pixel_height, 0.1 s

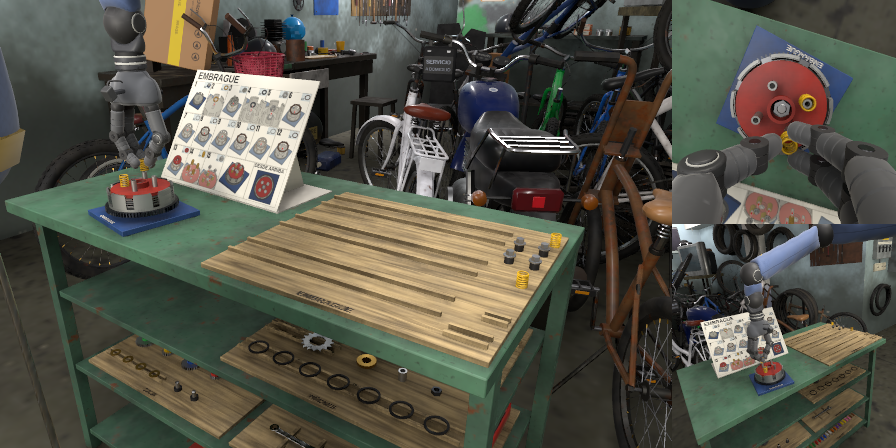R -403 280 1082, 0 100 1, -93 0 38, 5, tips 0 -13 176, 15 13 178, -15 15 178. Base. Camera 403, 0 37 93, 100 0 0

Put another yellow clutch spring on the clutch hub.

R143156122500500500495t500506497i500495498m500496499 B500500500
